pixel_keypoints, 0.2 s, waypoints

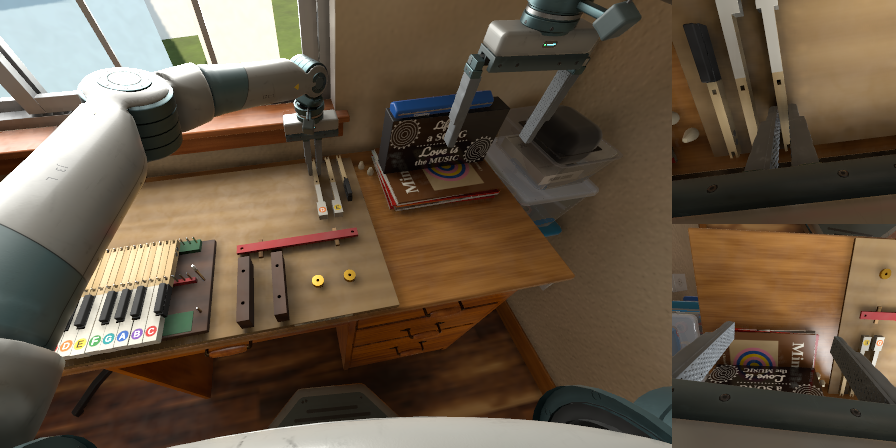R 269 -154 489, 0 61 79, -100 7 -5, 128. L -61 -155 798, 0 60 80, -98 15 -11, 12. Base. Camera 577, 0 -61 -79

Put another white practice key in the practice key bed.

R688258500 L475362499473418500481416499 B500500500
